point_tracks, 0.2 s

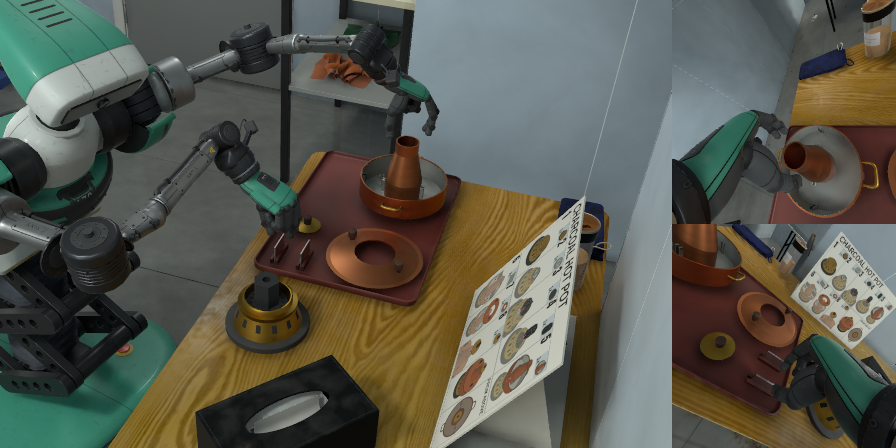R -107 13 1584, 0 82 58, 95 17 -25, 13, tips 15 27 124, 15 66 126, 6 44 74, -10 40 66, -22 39 60. L 153 -197 1710, -5 81 59, -95 15 -28, 67, tips 15 -6 124, 24 -88 125, 6 -89 126, -10 -40 67, -21 -39 60. Base. Camera 1017, 5 -81 -59
0: (276.9, 177.4, 1.515)
1: (271.8, 228.3, 1.588)
2: (287.8, 231.3, 1.580)
3: (0.015, 0.027, 0.124)
4: (0.015, 0.066, 0.126)
5: (0.006, 0.044, 0.074)
6: (-0.010, 0.040, 0.066)
7: (-0.022, 0.039, 0.060)
10: (414.1, 77.1, 1.640)
11: (388.7, 131.7, 1.698)
12: (427.3, 126.9, 1.722)
13: (0.015, -0.006, 0.124)
14: (0.024, -0.088, 0.125)
15: (0.006, -0.089, 0.126)
16: (-0.010, -0.040, 0.067)
17: (-0.021, -0.039, 0.060)
base: (0.000, 0.000, 0.000)

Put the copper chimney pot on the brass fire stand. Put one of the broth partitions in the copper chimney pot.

0: (275.6, 182.9, 1.522)
1: (271.8, 233.5, 1.595)
2: (285.1, 236.1, 1.588)
3: (0.015, 0.031, 0.124)
4: (0.015, 0.061, 0.126)
6: (-0.009, 0.040, 0.066)
10: (413.9, 83.5, 1.647)
11: (390.5, 137.5, 1.706)
12: (425.3, 132.9, 1.729)
13: (0.015, -0.011, 0.124)
14: (0.024, -0.083, 0.125)
15: (0.006, -0.084, 0.126)
